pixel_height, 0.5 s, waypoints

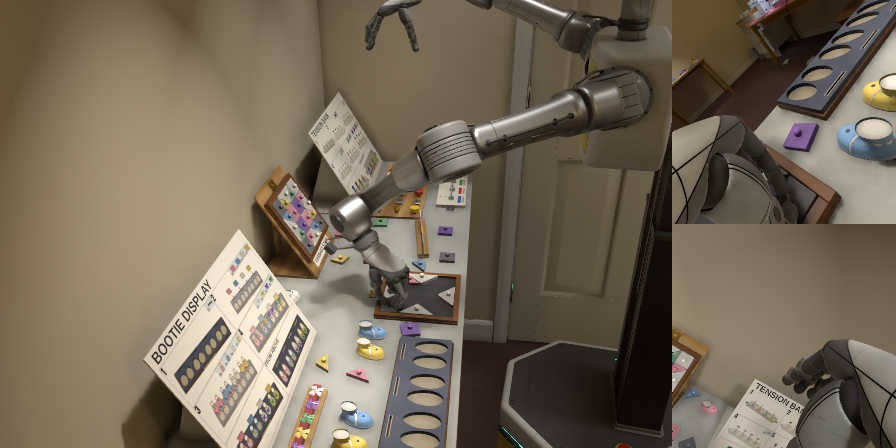R 126 361 1646, -5 100 2, -94 -5 33, 104, tips 9 -10 133, 25 112 135, 7 113 135, -11 113 131. L 74 861 1189, 5 100 -3, -80 6 60, 1, tips 18 -38 123, 19 -64 124, 6 -47 76, -11 -44 67. Camera 880, -3 47 88, 100 6 0

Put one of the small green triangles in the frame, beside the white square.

R391045518 L389293044500495500513t499509500i499491500m500500502r500501503
